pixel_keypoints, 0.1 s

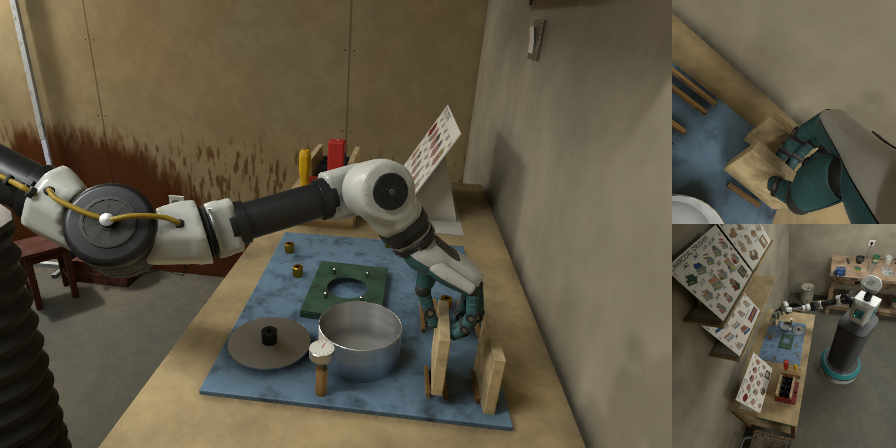R 152 136 666, -3 92 39, 100 4 -3, 11, tips 16 34 124, 21 61 125, 4 59 125, -13 57 122, -28 57 109. Base. Camera 505, 3 -92 -40

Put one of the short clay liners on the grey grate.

R617473486599592486613593488t501516495i500491497m500497499r500498499l500500500 B500500500
